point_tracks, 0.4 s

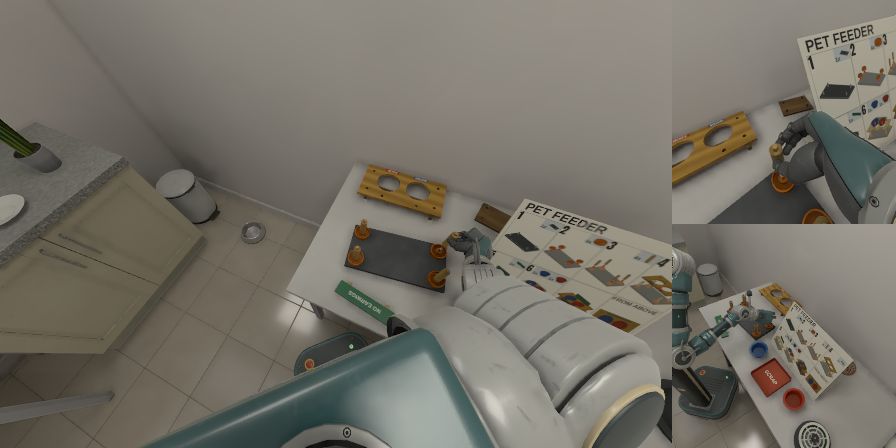R 351 45 661, -23 -18 96, 94 -31 16, 13, tips 15 32 124, 24 62 126, 6 58 125, -10 43 56, -22 42 51. Base. Camera 725, 0 -51 -86
0: (491.0, 250.7, 0.546)
1: (449.8, 240.2, 0.658)
2: (459.4, 236.7, 0.664)
3: (0.015, 0.032, 0.124)
4: (0.024, 0.062, 0.126)
5: (0.006, 0.058, 0.125)
6: (-0.010, 0.043, 0.056)
7: (-0.022, 0.042, 0.051)
base: (0.000, 0.000, 0.000)

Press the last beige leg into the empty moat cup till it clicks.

0: (487.7, 256.1, 0.558)
1: (449.3, 243.1, 0.670)
2: (455.0, 240.9, 0.674)
3: (0.017, 0.044, 0.121)
4: (0.022, 0.055, 0.124)
5: (0.006, 0.052, 0.122)
6: (-0.011, 0.042, 0.057)
